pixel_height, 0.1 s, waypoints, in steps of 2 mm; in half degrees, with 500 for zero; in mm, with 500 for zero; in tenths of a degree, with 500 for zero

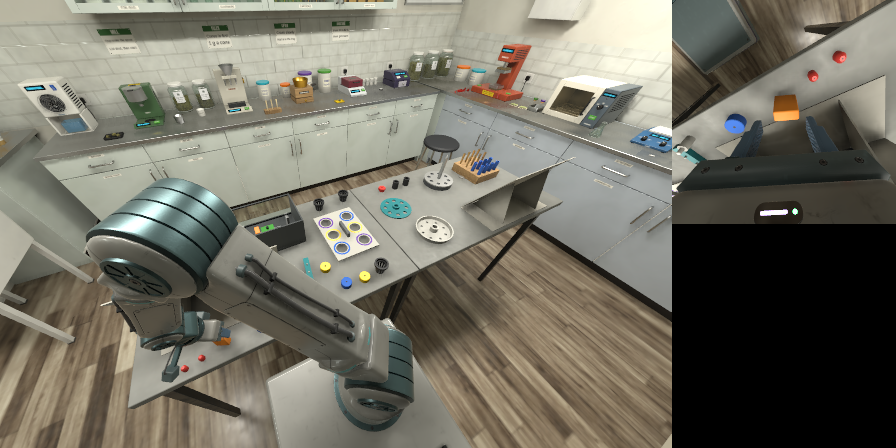R -352 684 232, -1 97 26, -100 0 -4, 62. Base. Camera 1622, 0 71 71, 100 0 0

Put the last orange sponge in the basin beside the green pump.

R214334463500500500500 B500500500
